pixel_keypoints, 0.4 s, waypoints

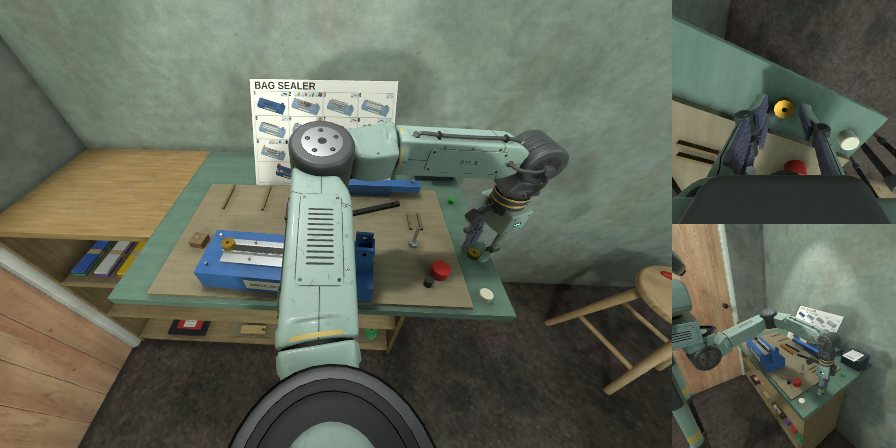R 336 55 619, 0 69 73, 35 68 -64, 39. Base. Camera 520, 0 -69 -73

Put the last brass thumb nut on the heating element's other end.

R660485513 B500500500
